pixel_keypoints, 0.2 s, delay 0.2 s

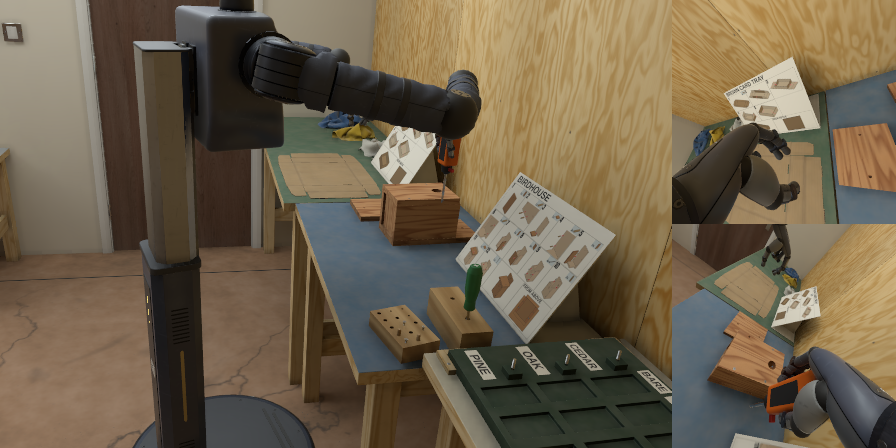R 290 -197 1569, 1 91 40, -2 -40 91, 34, tips -2 19 122, 21 65 124, 5 72 125, -13 77 122, -28 68 109. L 73 -342 1940, -11 93 36, -73 17 -66, 40, tips 15 -19 124, 24 -74 125, 7 -75 126, -10 -40 66, -22 -39 59. Base. Camera 723, 6 -92 -39

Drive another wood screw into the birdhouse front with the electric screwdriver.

R605346445603419450601413442t506536489i500484495m499489497r502494499l500500500 L525292500513347498528346502t500500500i500500500m500500500r500500500l500500500 B500500500
